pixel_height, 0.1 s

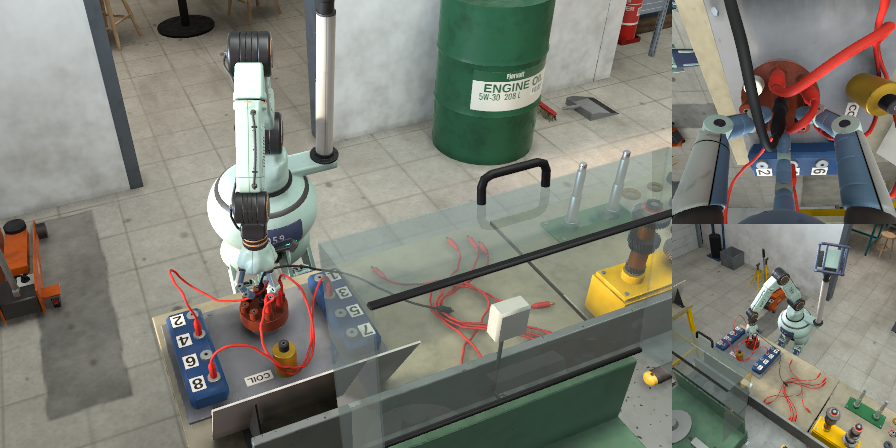R -215 1147 1248, -1 100 0, -17 -1 -99, 32, tips 0 -25 147, 21 12 147, -20 11 146. Base. Camera 1280, -2 60 80, 100 3 0

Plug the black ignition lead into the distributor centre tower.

R260290133500500500492t500511500i495497500m504498500
